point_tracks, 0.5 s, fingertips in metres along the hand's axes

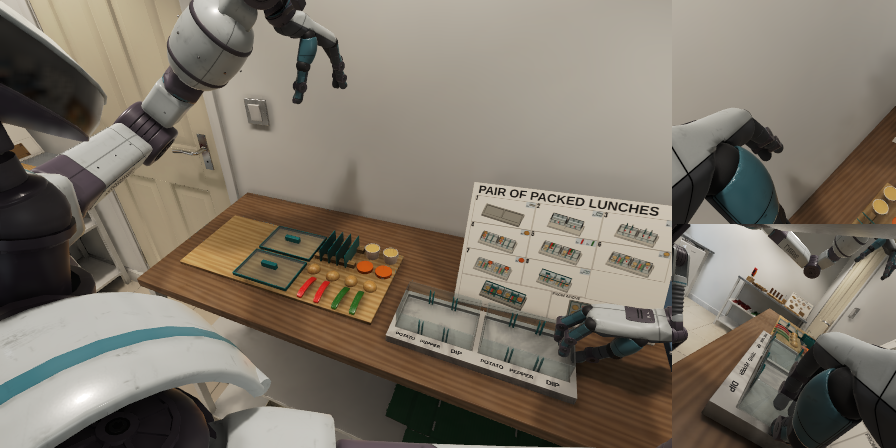R 480 257 754, -29 67 68, -85 -51 14, 9, tips 21 43 153, 29 72 155, 6 73 155. L -37 -314 863, 6 82 57, -66 46 -59, 119, tips 22 14 152, 30 -130 154, 6 -130 154. Base. Camera 716, -6 -82 -57
0: (620.7, 320.7, 0.672)
1: (579.3, 354.2, 0.751)
2: (565.7, 346.0, 0.756)
3 thumb: (0.021, 0.043, 0.153)
4 index: (0.029, 0.072, 0.155)
5 middle: (0.006, 0.073, 0.155)
10: (314.7, 29.4, 0.795)
11: (297.5, 94.8, 0.822)
12: (338.9, 80.5, 0.905)
13 thumb: (0.022, 0.014, 0.152)
14 index: (0.030, -0.130, 0.154)
15 middle: (0.006, -0.130, 0.154)
base: (0.000, 0.000, 0.000)

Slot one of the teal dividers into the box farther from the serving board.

0: (626.6, 311.2, 0.657)
1: (584.4, 346.8, 0.737)
2: (569.1, 337.7, 0.741)
3 thumb: (0.021, 0.042, 0.153)
4 index: (0.029, 0.074, 0.155)
5 middle: (0.006, 0.075, 0.155)
10: (314.7, 29.4, 0.795)
11: (297.5, 94.8, 0.822)
12: (338.9, 80.4, 0.904)
